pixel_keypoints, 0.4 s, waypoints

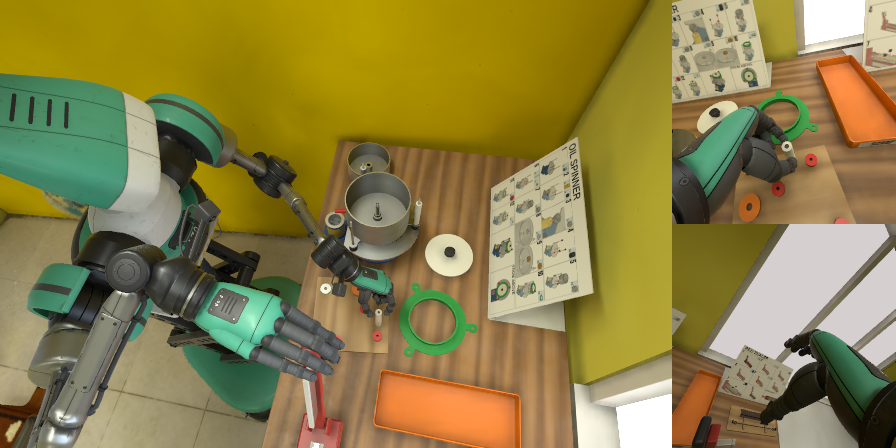R -47 152 563, 53 58 62, 76 1 -65, 96, tips 15 -12 123, 21 106 124, 4 106 125, -13 107 122, -28 104 102. L 106 220 1059, 10 82 57, -99 10 3, 13, tips 15 -27 124, 15 -67 126, 7 -43 74, -10 -41 66, -22 -40 59. Base. Camera 1129, -8 -50 -86

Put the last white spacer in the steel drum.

R404606500 L539576500536630500546629500t500495500i501506500m500500500r500500500l500500500 B500500500
